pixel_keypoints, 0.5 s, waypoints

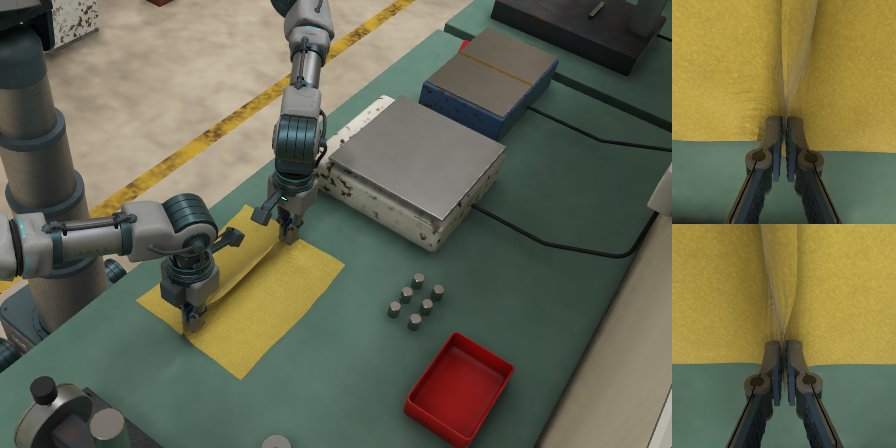R -224 150 1090, -11 68 72, 82 47 -32, 3. L -85 18 1245, -11 69 72, -83 -46 32, 2. Base. Camera 941, 11 -69 -72

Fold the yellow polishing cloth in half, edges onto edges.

R355575507353641506362650507 L456446506444512507459525503 B500500500
